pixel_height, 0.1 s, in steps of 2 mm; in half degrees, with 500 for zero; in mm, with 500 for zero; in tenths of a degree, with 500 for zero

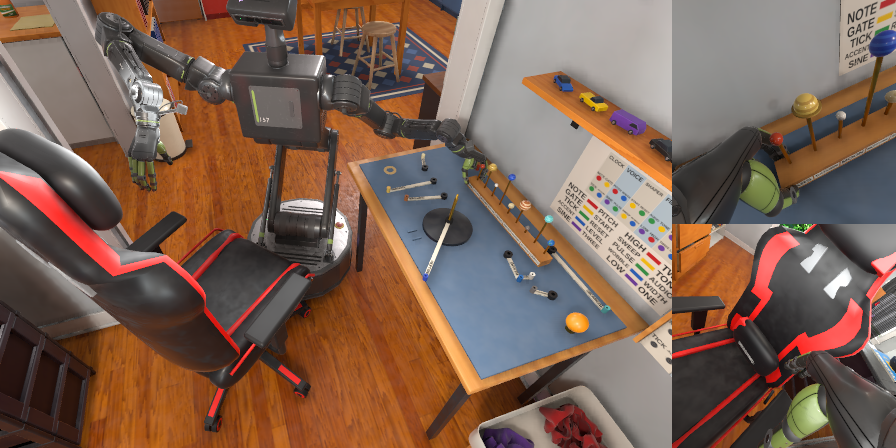R -521 694 833, 0 100 0, -13 0 -99, 96, tips 15 -12 123, 21 106 124, 4 106 125, -13 107 122, -28 104 102. L 495 874 1010, 10 95 -30, -96 1 -29, 34, tips 15 -22 124, 23 -72 125, 6 -71 125, -10 -42 56, -22 -41 51. Base. Camera 1604, 0 74 67, 100 1 0

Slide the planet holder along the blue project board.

R160173455500500500500t500500500 L466173365500500500485t502473491i499515496m500514495r500500500l500500500 B500500500
